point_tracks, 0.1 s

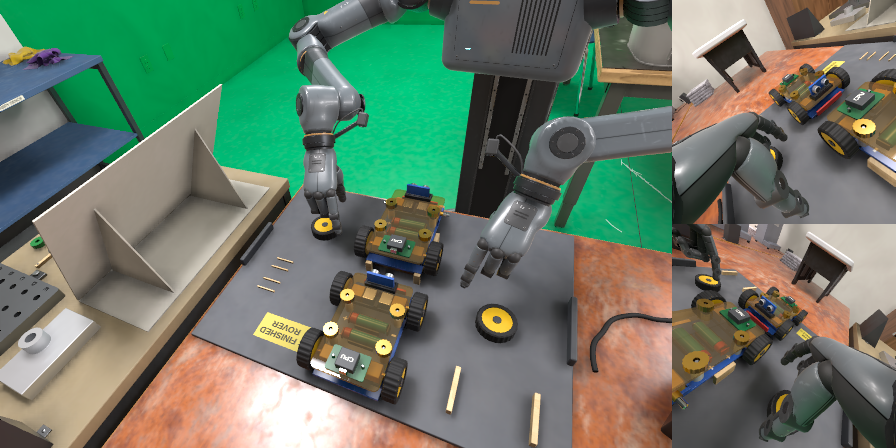R 3 -25 780, 24 71 66, -20 70 -68, 58, tips 17 -4 124, 28 96 125, 6 44 74, -13 40 67. L 254 68 632, 1 66 75, 59 -61 53, 58, tips 17 4 124, 28 -96 125, 6 -44 75, -13 -41 66. Camera 595, -12 -71 -69
0: (321.1, 165.0, 0.701)
1: (339.9, 199.2, 0.806)
2: (332.5, 224.2, 0.753)
3: (0.017, -0.004, 0.124)
4: (0.028, 0.096, 0.125)
5: (0.006, 0.044, 0.074)
6: (-0.013, 0.040, 0.067)
10: (506.7, 215.4, 0.542)
11: (491.5, 247.9, 0.652)
12: (474.4, 278.4, 0.611)
13: (0.017, 0.004, 0.124)
14: (0.028, -0.096, 0.125)
15: (0.006, -0.044, 0.075)
16: (-0.013, -0.041, 0.066)

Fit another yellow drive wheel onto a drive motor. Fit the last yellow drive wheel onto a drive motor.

0: (337.9, 161.1, 0.697)
1: (332.6, 197.5, 0.807)
2: (327.4, 220.9, 0.750)
4: (0.028, 0.097, 0.125)
6: (-0.013, 0.040, 0.066)
10: (484.9, 213.6, 0.545)
11: (500.2, 260.5, 0.626)
12: (479.1, 289.5, 0.586)
14: (0.029, -0.096, 0.125)
15: (0.006, -0.044, 0.074)
16: (-0.013, -0.040, 0.066)
